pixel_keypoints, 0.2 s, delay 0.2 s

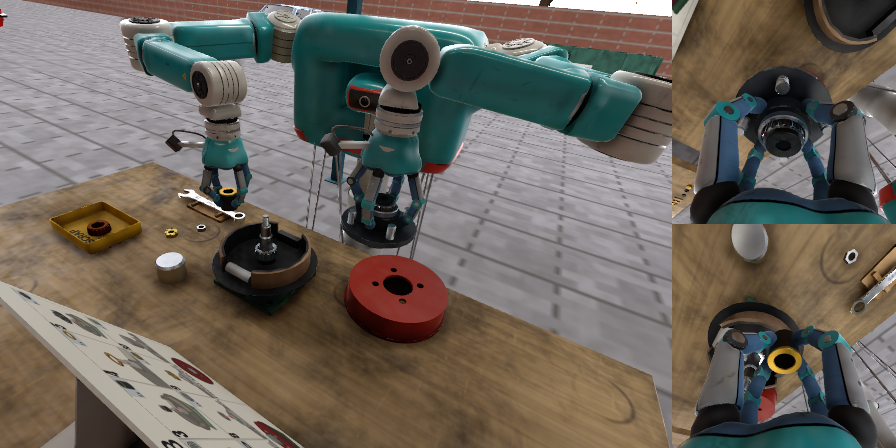R -212 -51 672, -9 84 53, 63 -36 69, 27, tips 0 -20 122, 21 0 122, 0 21 122, -20 0 122. L 68 -18 517, -9 84 53, -84 -35 41, 52, tips 0 32 123, 34 0 123, 0 -33 123, -32 0 123. Base. Camera 488, 9 -85 -53

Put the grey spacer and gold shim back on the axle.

R421361412416461426429453414t500507497i487499494m500488495r513499494 L559361497528468491561486503t501479492i470503487m509527488r521503492 B500500500
